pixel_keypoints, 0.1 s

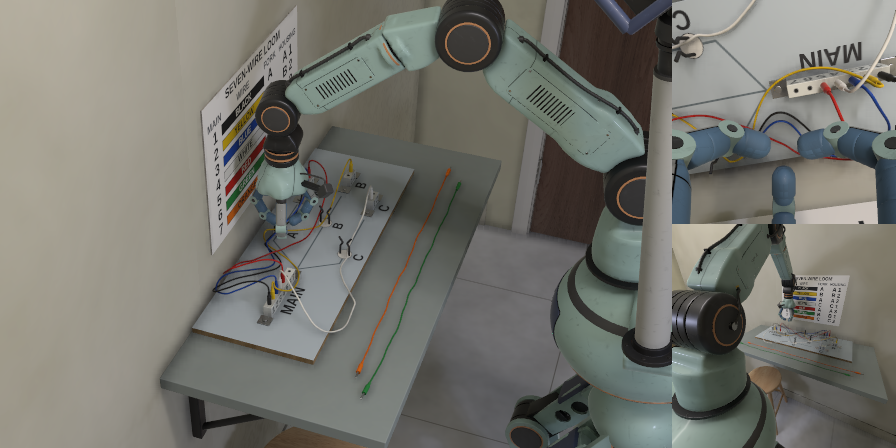R -96 6 1850, -1 80 60, -87 29 -39, 23, tips 0 -20 132, 16 10 133, -17 10 133. Base. Camera 1254, 2 -79 -61

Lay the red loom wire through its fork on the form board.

R446416508460495505435498511t500500500i500500500m500500500 B500500500
